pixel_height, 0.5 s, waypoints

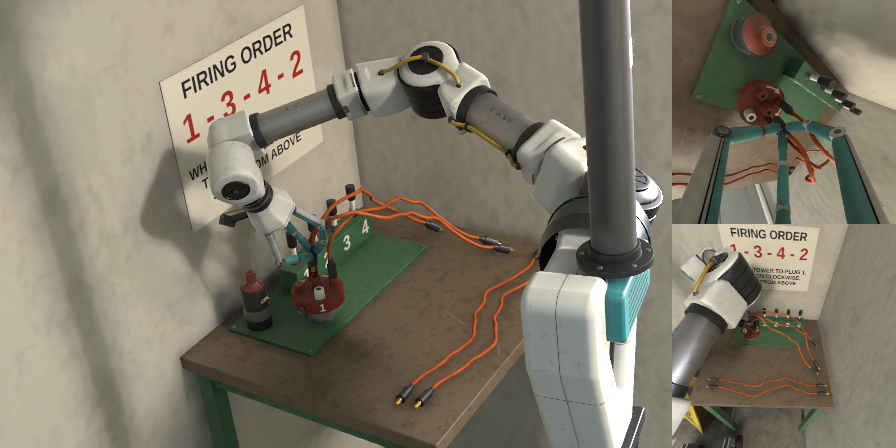R -168 967 1671, 32 82 48, 45 -58 68, 9, tips 0 -12 198, 11 4 199, -9 3 199. Base. Camera 1125, -6 48 87, 99 13 0

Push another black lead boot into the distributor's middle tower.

R309251154506499487491t500507498i486493495m515495494 B500500500
